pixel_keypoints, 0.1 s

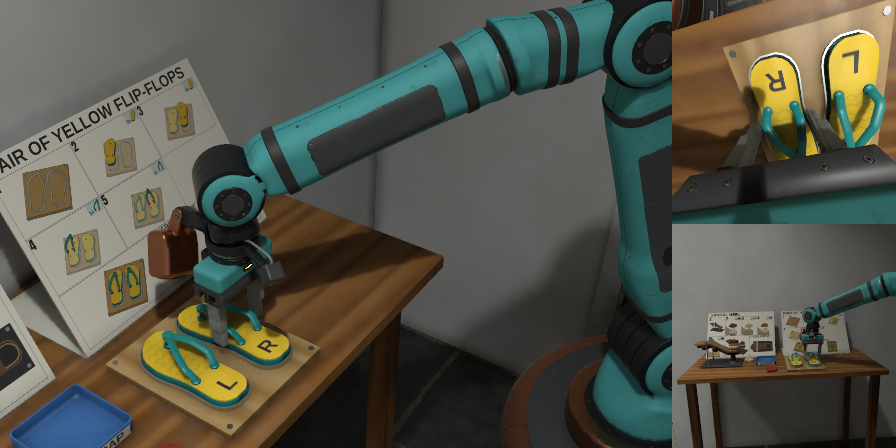R -137 136 1192, -1 83 56, -57 46 -68, 65. Camera 827, 1 -83 -56

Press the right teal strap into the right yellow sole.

R397542500423619503380673498
